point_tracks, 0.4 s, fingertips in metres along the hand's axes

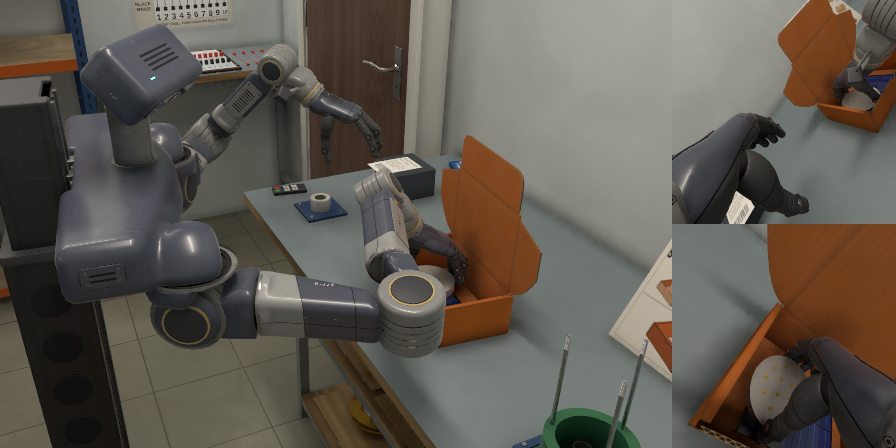R 179 105 1285, 1 88 47, 95 -15 27, 94, tips 15 -11 123, 21 98 125, 4 99 125, -13 95 121, -28 92 108. L 32 -147 1397, 22 88 42, -96 11 28, 86, tips 15 3 124, 21 -97 125, 4 -97 125, -13 -98 122, -28 -98 106. Base. Camera 727, 0 -88 -47
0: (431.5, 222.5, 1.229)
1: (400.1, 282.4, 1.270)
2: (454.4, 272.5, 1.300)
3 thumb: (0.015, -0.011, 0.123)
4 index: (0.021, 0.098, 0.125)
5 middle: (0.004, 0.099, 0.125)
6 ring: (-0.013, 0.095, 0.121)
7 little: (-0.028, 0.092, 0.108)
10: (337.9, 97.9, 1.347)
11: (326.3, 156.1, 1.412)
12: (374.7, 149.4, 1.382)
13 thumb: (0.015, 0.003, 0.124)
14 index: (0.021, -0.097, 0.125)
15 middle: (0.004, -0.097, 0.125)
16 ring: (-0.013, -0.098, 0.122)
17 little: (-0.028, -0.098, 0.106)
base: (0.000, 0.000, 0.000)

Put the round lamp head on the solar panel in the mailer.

0: (431.3, 222.6, 1.229)
1: (399.5, 282.6, 1.270)
2: (454.6, 272.5, 1.301)
3 thumb: (0.015, -0.016, 0.121)
4 index: (0.021, 0.102, 0.125)
5 middle: (0.004, 0.103, 0.125)
6 ring: (-0.013, 0.099, 0.122)
7 little: (-0.028, 0.095, 0.107)
10: (337.9, 97.9, 1.347)
11: (324.0, 156.4, 1.413)
12: (377.1, 149.0, 1.381)
13 thumb: (0.015, 0.026, 0.115)
14 index: (0.021, -0.120, 0.116)
15 middle: (0.004, -0.120, 0.117)
16 ring: (-0.012, -0.118, 0.115)
17 little: (-0.028, -0.115, 0.094)
